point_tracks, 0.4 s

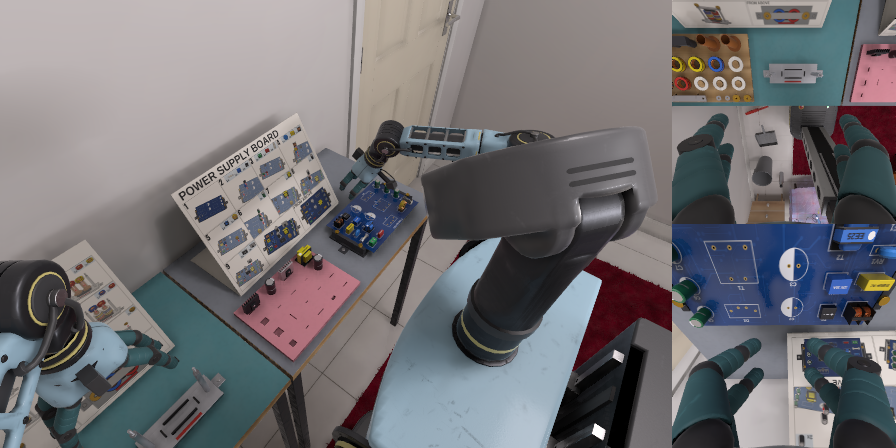R 52 -111 1081, -34 42 84, -61 58 -54, 46, tips 18 -31 131, 19 31 131, -19 31 131, -19 -31 131. L -277 213 471, -2 68 73, 61 -57 55, 112, tips 19 66 131, 19 -66 131, -19 -66 131, -19 66 131. Base. Camera 814, 2 -68 -73
0: (370.6, 161.5, 0.980)
1: (359.6, 178.7, 1.099)
2: (346.2, 190.8, 1.063)
3: (0.018, -0.031, 0.131)
4: (0.019, 0.031, 0.131)
5: (-0.019, 0.031, 0.131)
6: (-0.019, -0.031, 0.131)
10: (67.4, 351.0, 0.384)
11: (160.9, 352.2, 0.507)
12: (63.2, 438.1, 0.435)
13: (0.019, 0.066, 0.131)
14: (0.019, -0.066, 0.131)
15: (-0.019, -0.066, 0.131)
16: (-0.019, 0.066, 0.131)
base: (0.000, 0.000, 0.000)

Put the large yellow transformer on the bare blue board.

0: (345.8, 183.0, 0.919)
1: (336.7, 199.0, 1.038)
2: (321.8, 212.4, 1.001)
4: (0.019, 0.032, 0.131)
10: (67.1, 351.3, 0.383)
11: (160.8, 352.2, 0.507)
12: (63.1, 438.3, 0.435)
